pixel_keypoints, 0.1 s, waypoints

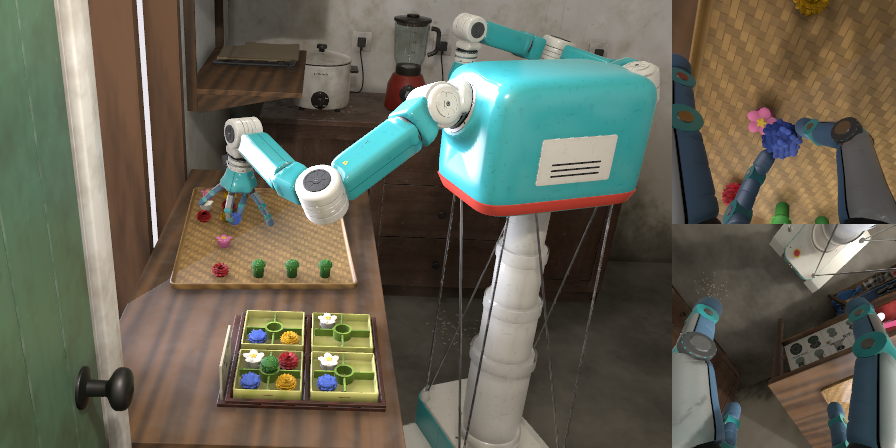R 337 -317 1899, -5 90 43, -94 10 -32, 126, tips 0 -73 123, 72 0 123, 0 72 123, -72 0 123. L -241 -21 1674, -15 87 47, 31 -41 86, 30, tips 0 23 123, 91 0 113, 0 -21 123, -90 0 113. Base. Camera 792, 5 -90 -43

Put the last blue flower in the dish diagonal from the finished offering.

R627260500645324500598328500 L417434464413499461410510466t500499500i498500500m500504499r500500500 B500500500
